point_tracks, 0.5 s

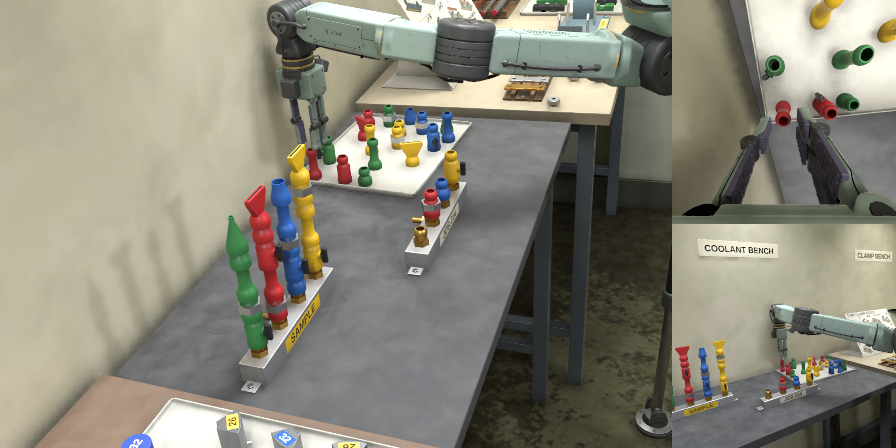R -53 -179 1582, 13 86 50, 83 19 -53, 32. Base. Camera 717, -12 -86 -50
0: (300.2, 79.5, 1.522)
1: (298.7, 133.7, 1.596)
2: (319.4, 137.0, 1.568)
base: (0.000, 0.000, 0.000)

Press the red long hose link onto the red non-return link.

0: (301.9, 88.7, 1.531)
1: (299.7, 142.1, 1.605)
2: (320.3, 145.8, 1.577)
